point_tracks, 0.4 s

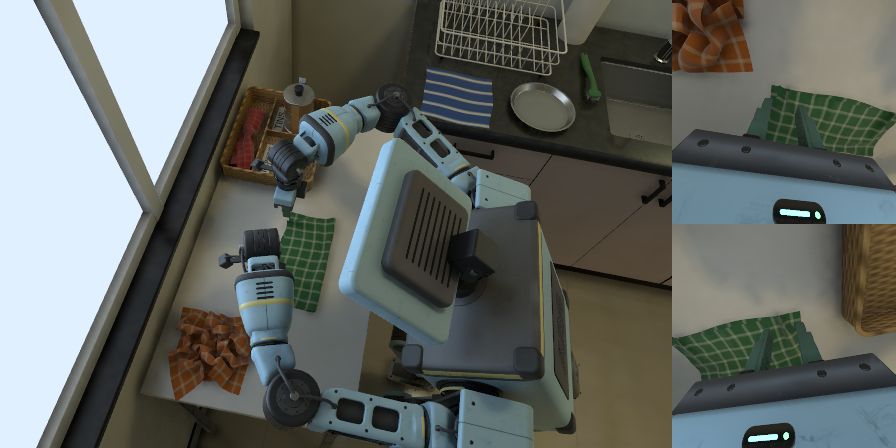R -126 -46 1293, -8 49 87, 20 -84 50, 33. L -167 147 1180, -7 49 87, 20 -85 49, 33. Base. Camera 1183, 7 -50 -87
0: (287.5, 180.0, 1.189)
1: (285.3, 214.0, 1.280)
2: (290.2, 197.4, 1.306)
10: (263.4, 262.8, 1.075)
11: (269.0, 273.6, 1.193)
12: (263.0, 293.5, 1.166)
base: (0.000, 0.000, 0.000)

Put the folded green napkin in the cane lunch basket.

0: (288.8, 187.4, 1.180)
1: (286.3, 221.8, 1.270)
2: (291.6, 203.6, 1.299)
10: (259.3, 274.3, 1.056)
11: (265.4, 284.0, 1.173)
12: (259.2, 304.8, 1.147)
